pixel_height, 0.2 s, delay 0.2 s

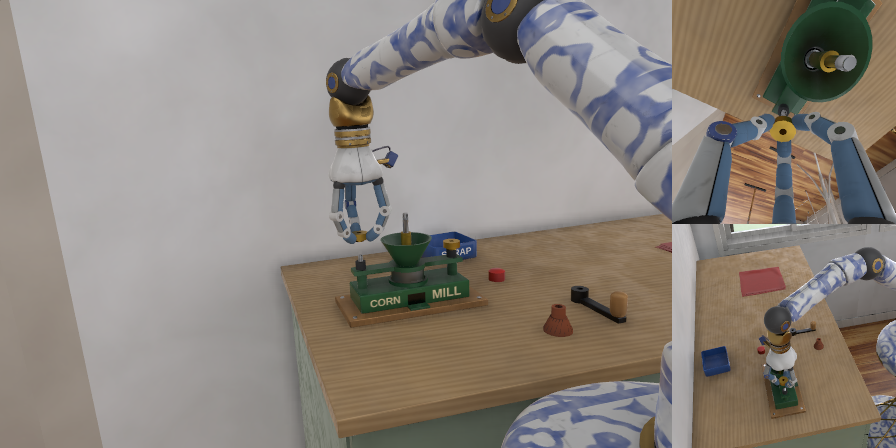R 23 225 854, 0 100 0, 21 0 -98, 23, tips 0 -20 146, 17 9 146, -16 9 146. Base. Camera 369, -2 23 97, 100 8 0

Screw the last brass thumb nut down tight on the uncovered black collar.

R359243125500500500485t500513494i485490492m515490491 B500500500
